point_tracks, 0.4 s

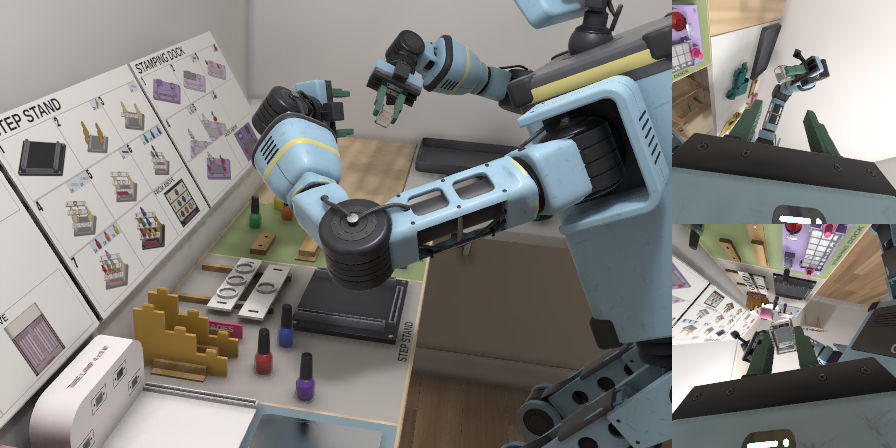R 105 -232 1524, -25 77 -59, 91 39 13, 28. L 15 -206 1349, 51 -14 85, -10 -99 -11, 59. Base. Camera 622, 5 -92 -39
0: (396.3, 75.2, 1.595)
1: (374.5, 107.5, 1.521)
2: (395.3, 117.1, 1.527)
10: (308.2, 113.2, 1.247)
11: (341.1, 90.8, 1.345)
12: (345.4, 133.4, 1.353)
base: (0.000, 0.000, 0.000)

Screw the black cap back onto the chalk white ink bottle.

0: (395.7, 79.0, 1.572)
1: (365.9, 96.5, 1.486)
2: (385.5, 98.8, 1.470)
10: (323.0, 114.3, 1.285)
11: (350.0, 81.2, 1.373)
12: (356.9, 122.2, 1.394)
